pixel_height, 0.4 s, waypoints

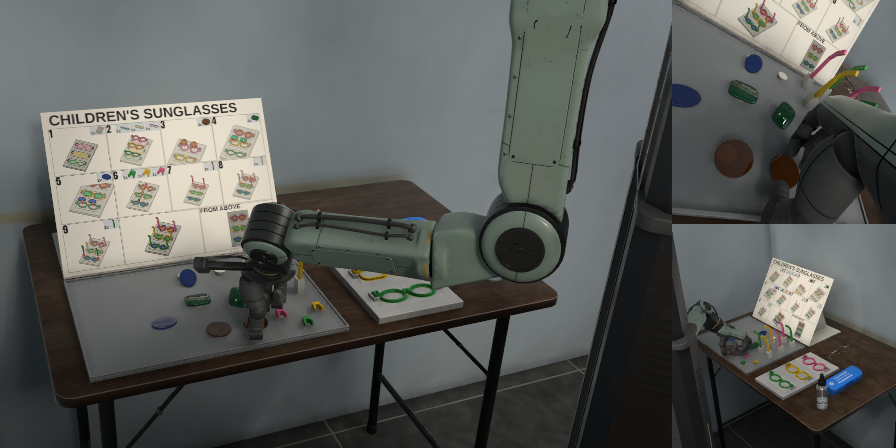R -90 711 1089, 0 100 0, -8 0 100, 20, tips 23 29 129, 23 83 130, 8 52 87, -13 49 77. Base. Camera 722, 3 43 90, 100 -6 0

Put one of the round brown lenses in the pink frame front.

R255320020500500500485t500506498i501493498m500500495r500500496 B500500500
